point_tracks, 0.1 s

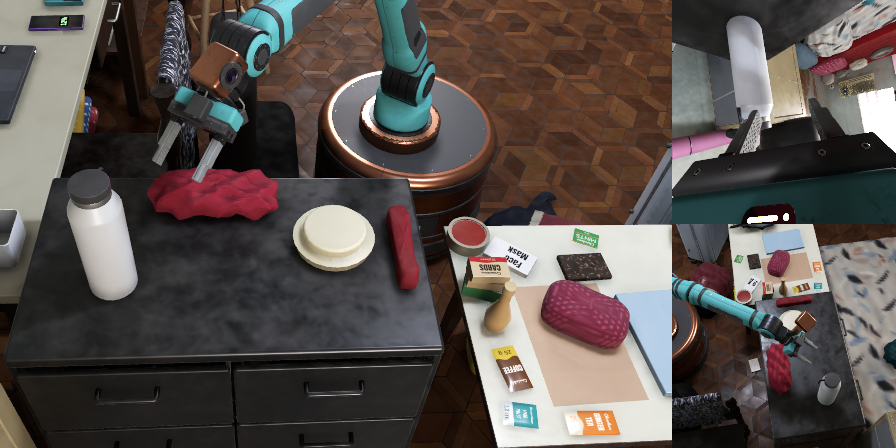R -258 -96 1144, -43 89 -13, 89 40 -22, 66. Camera 1030, 8 -67 -74
0: (211.7, 101.4, 1.160)
1: (156.5, 154.6, 1.153)
2: (200.6, 174.7, 1.134)

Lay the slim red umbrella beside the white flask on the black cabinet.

0: (247.4, 104.4, 1.183)
1: (199.9, 161.6, 1.184)
2: (243.3, 178.0, 1.172)
